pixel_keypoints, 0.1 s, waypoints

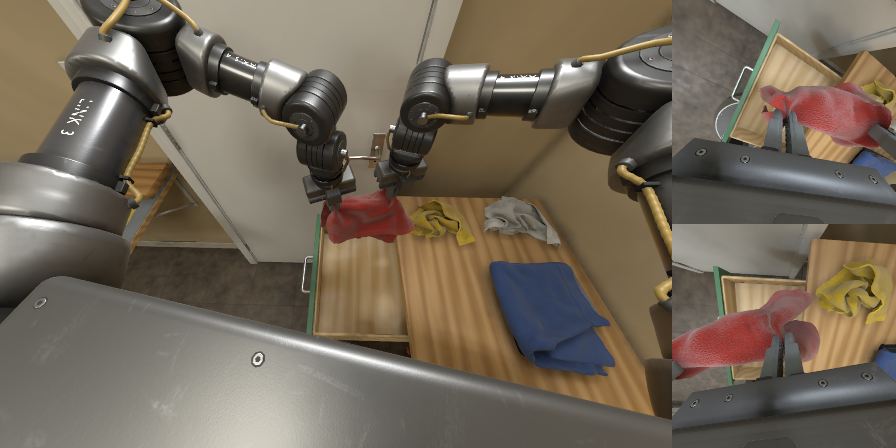R 153 -84 618, 2 43 90, 97 -23 9, 5. L -5 -50 593, 9 41 91, 96 -28 3, 7. Base. Head 12 56. Camera 1533, 0 -56 -83

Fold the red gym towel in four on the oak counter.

R568397461553450459558448460 L491429436504469447491475446 B500500501 E500499
